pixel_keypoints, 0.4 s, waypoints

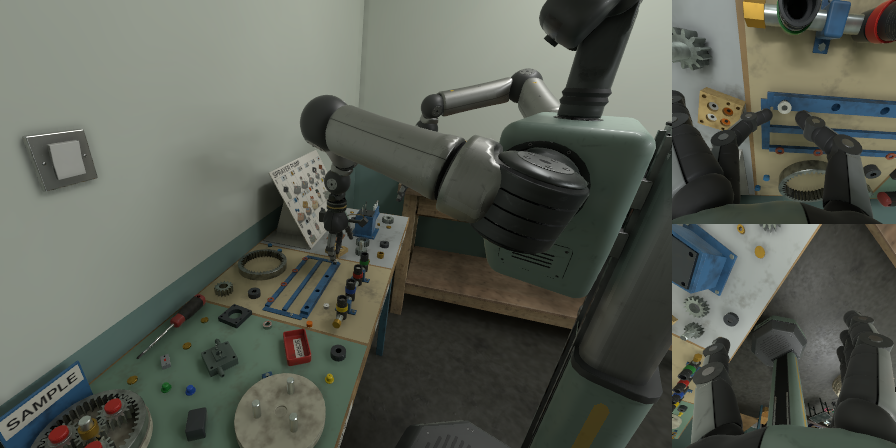R 298 -107 1159, -2 91 42, 92 -14 36, 126, tips 0 -75 145, 23 74 147, 0 74 147, -23 74 147. L -2 90 998, -3 91 41, -31 38 -87, 26, tips 0 23 145, 23 -103 129, 0 -21 147, -23 -102 129. Base. Camera 553, 3 -91 -42

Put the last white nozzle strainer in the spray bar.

R584407500563459500595452500 L499491502496549498501537506t500499500i500500500m500501500r500500500 B500500500
